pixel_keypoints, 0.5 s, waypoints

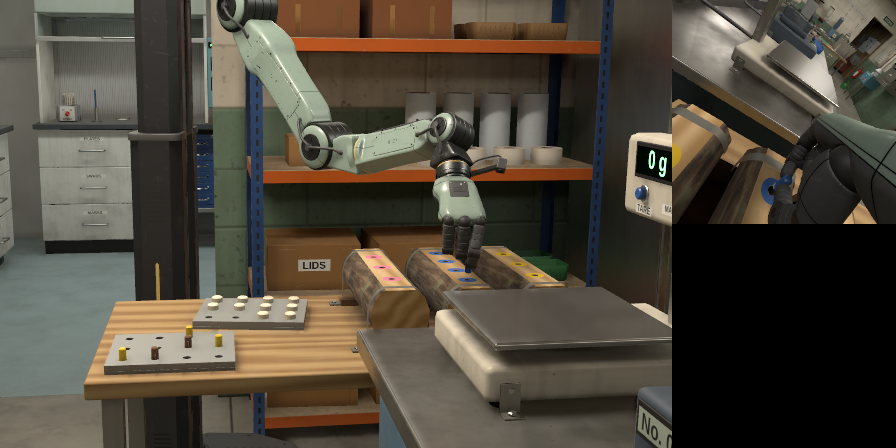R 235 79 1580, -1 98 19, 1 19 -98, 1, tips 22 40 129, 25 67 131, 8 54 78, -14 50 69. Base. Camera 1302, 1 -98 -18

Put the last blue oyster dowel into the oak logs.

R630472501627568499628571502t500503499i500496498m500500500r500500500 B500500500
